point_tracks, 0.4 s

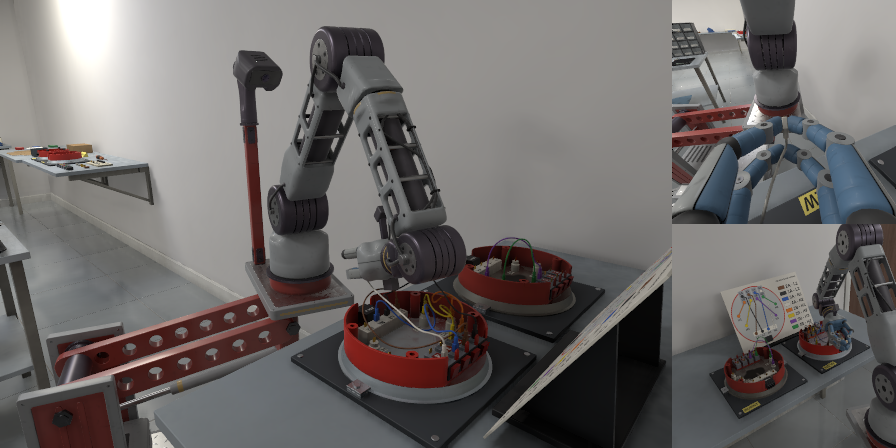R 44 74 863, -36 12 93, 92 -11 37, 0, tips 18 -6 146, 18 10 146, -18 5 147, -18 -5 147. Base. Camera 414, -2 -96 -27
0: (386.2, 257.9, 0.752)
1: (353.0, 261.8, 0.860)
2: (362.2, 260.3, 0.867)
3: (0.018, -0.006, 0.146)
4: (0.018, 0.010, 0.146)
5: (-0.018, 0.005, 0.147)
6: (-0.018, -0.005, 0.147)
base: (0.000, 0.000, 0.000)

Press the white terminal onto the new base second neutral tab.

0: (386.8, 246.5, 0.746)
1: (354.5, 258.2, 0.852)
2: (363.8, 256.7, 0.859)
3: (0.018, 0.013, 0.136)
4: (0.018, -0.019, 0.131)
5: (-0.018, -0.024, 0.129)
6: (-0.018, 0.023, 0.129)
